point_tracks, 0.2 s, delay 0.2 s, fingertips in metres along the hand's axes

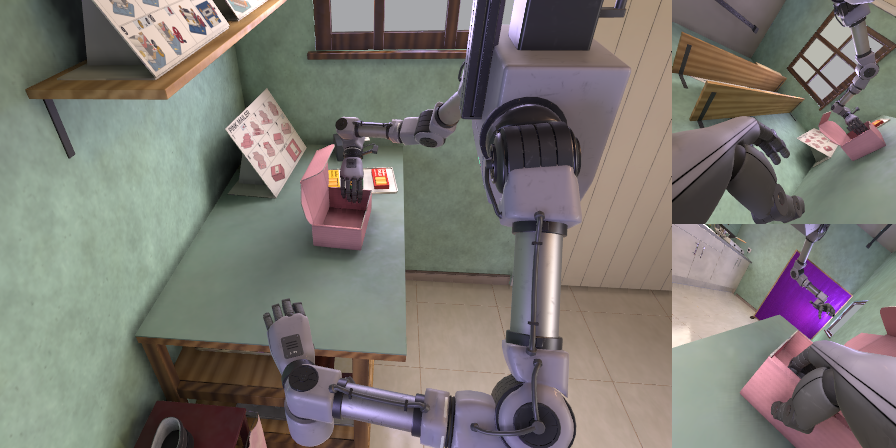R 73 -89 1512, 3 93 36, -4 36 -93, 11, tips 16 36 124, 22 64 124, 5 60 125, -12 59 121, -30 58 109. L -83 207 888, -19 6 98, 19 98 -3, 51, tips 15 -14 125, 24 -80 125, 5 -80 125, -14 -81 122, -35 -81 109. Base. Camera 1653, -4 -81 -58
0: (356.0, 162.9, 1.468)
1: (356.3, 195.7, 1.527)
2: (356.3, 198.5, 1.497)
3 thumb: (0.016, 0.036, 0.124)
4 index: (0.022, 0.064, 0.124)
5 middle: (0.005, 0.060, 0.125)
6 ring: (-0.012, 0.059, 0.121)
7 little: (-0.030, 0.058, 0.109)
10: (300.6, 336.9, 0.771)
11: (297.3, 343.0, 0.887)
12: (290.7, 308.1, 0.889)
13 thumb: (0.015, -0.014, 0.125)
14 index: (0.024, -0.080, 0.125)
15 middle: (0.005, -0.080, 0.125)
16 ring: (-0.014, -0.081, 0.122)
17 little: (-0.035, -0.081, 0.109)
base: (0.000, 0.000, 0.000)

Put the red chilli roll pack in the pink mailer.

0: (355.9, 163.0, 1.468)
1: (356.2, 195.0, 1.534)
2: (356.2, 199.4, 1.489)
3 thumb: (0.016, 0.026, 0.124)
4 index: (0.023, 0.071, 0.125)
5 middle: (0.005, 0.067, 0.125)
6 ring: (-0.013, 0.068, 0.121)
7 little: (-0.033, 0.068, 0.109)
10: (300.6, 337.0, 0.771)
11: (297.3, 343.1, 0.887)
12: (290.7, 308.2, 0.889)
14 index: (0.024, -0.080, 0.126)
